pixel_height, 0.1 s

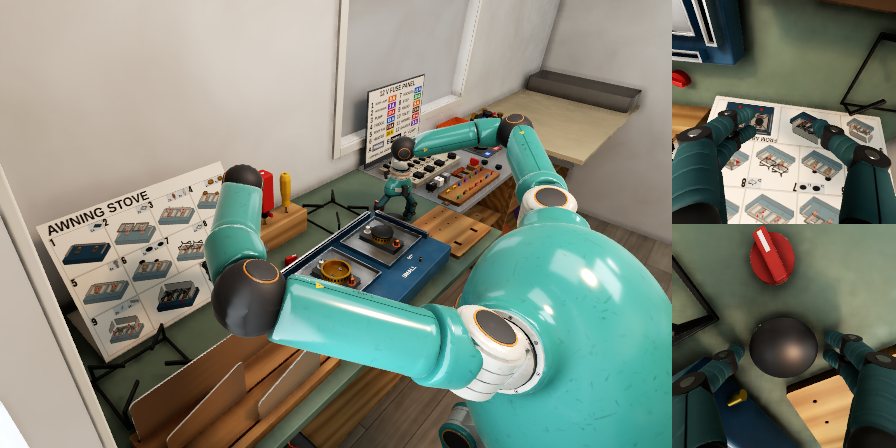R 217 736 1164, 0 100 1, 91 0 41, 88, tips 0 -53 145, 12 52 146, -12 52 146. L -201 601 731, -23 95 19, -59 2 -81, 63, tips 0 41 146, 12 -39 147, -12 -39 147. Base. Camera 752, 3 55 83, 100 -5 0

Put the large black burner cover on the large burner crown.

R392217014500500500498t500503500i500497500m500497500 L227265151500500500501t500500500i500499500m500499500
